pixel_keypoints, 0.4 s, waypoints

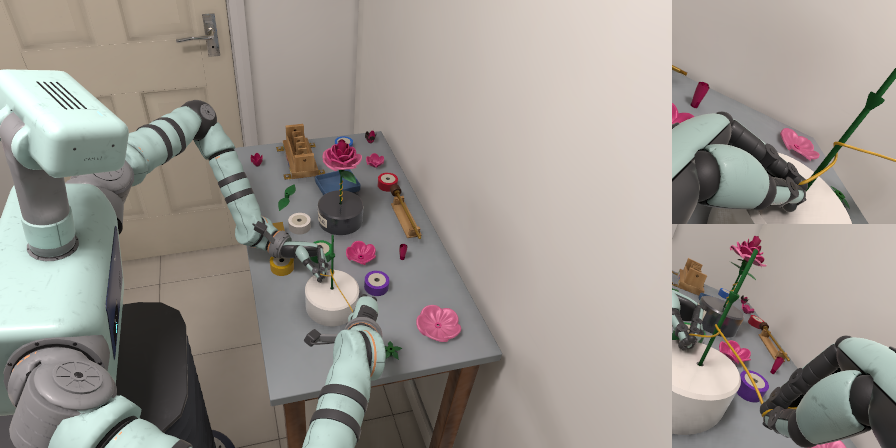R 40 182 1038, -15 35 92, 43 -82 38, 0, tips 12 38 103, 18 42 105, 3 39 105. L -35 114 1189, 39 75 -54, -92 26 -30, 0, tips 12 -39 105, 18 -43 106, 4 -37 105. Base. Camera 1754, 1 -75 -67

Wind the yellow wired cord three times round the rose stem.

R546636498522643502527630500t502507497i499491497m500498499 Lt502488496i499511496m500503498 B500500500
